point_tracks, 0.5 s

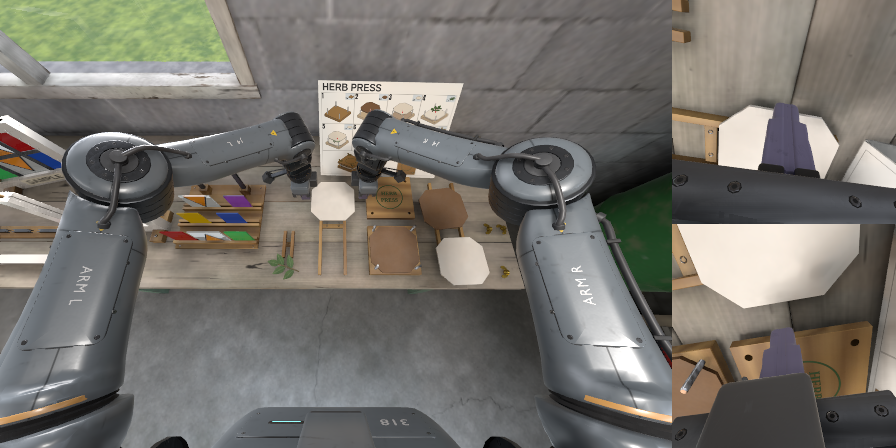R 90 -96 750, -1 37 93, -1 -93 37, 0. L -100 -94 749, 1 37 93, -1 -93 37, 0. Base. Head 0 69. Camera 728, 0 -37 -93
0: (367.3, 172.9, 0.638)
1: (362.5, 196.5, 0.746)
2: (362.1, 191.2, 0.753)
10: (299.1, 173.7, 0.638)
11: (304.8, 191.8, 0.753)
12: (304.5, 197.2, 0.746)
base: (0.000, 0.000, 0.000)
head: (0.000, 1.197)

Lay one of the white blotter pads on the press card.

0: (365.4, 171.4, 0.641)
1: (360.8, 195.1, 0.749)
2: (360.5, 189.7, 0.756)
10: (297.4, 172.3, 0.640)
11: (303.3, 190.5, 0.755)
12: (303.1, 195.8, 0.748)
head: (-0.003, 1.196)
